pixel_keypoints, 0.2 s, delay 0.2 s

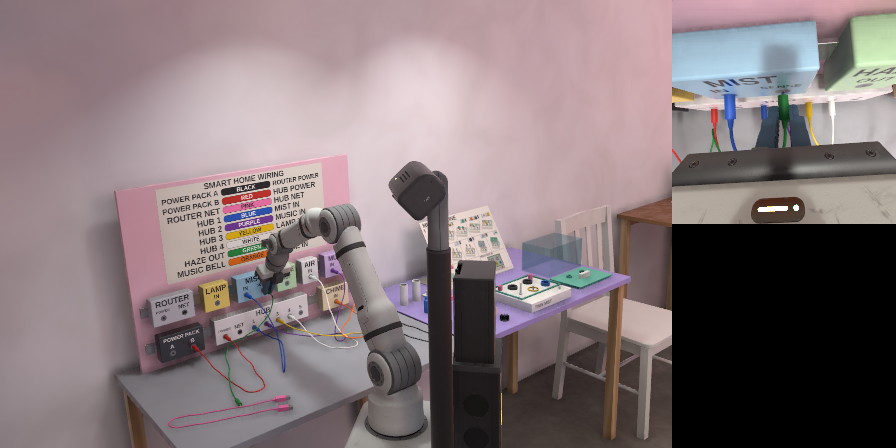R -234 226 2168, -26 73 63, 80 -19 56, 12. Base. Camera 1691, -6 -97 -25

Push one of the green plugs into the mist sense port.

R436559505427596506432595503 B500500500
